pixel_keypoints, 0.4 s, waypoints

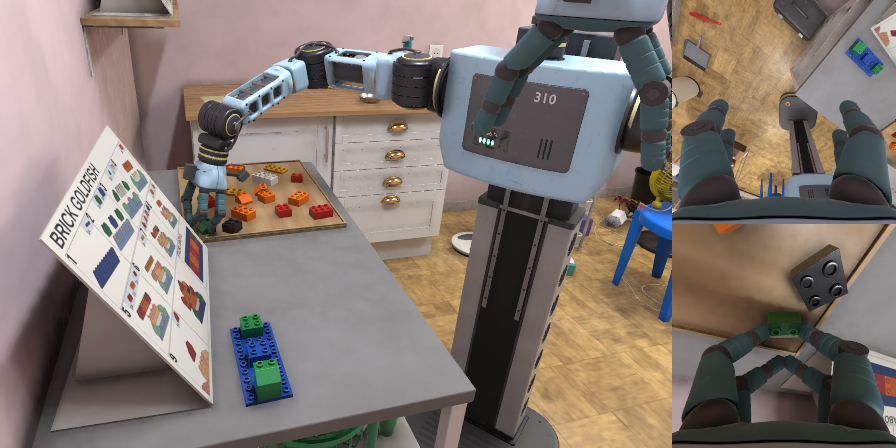R -291 -4 1046, -27 93 26, 61 38 -70, 25, tips 19 -20 130, 19 21 131, -19 6 125, -19 -5 125. L 193 -78 408, -4 89 45, -80 -30 52, 112, tips 19 66 131, 19 -66 131, -19 -66 131, -19 66 131. Base. Camera 511, 4 -89 -45

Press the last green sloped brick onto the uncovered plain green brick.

R374383468359465459368472471t500521492i500468484m500486492r500515492 L771128500653337500819385500 B500500500
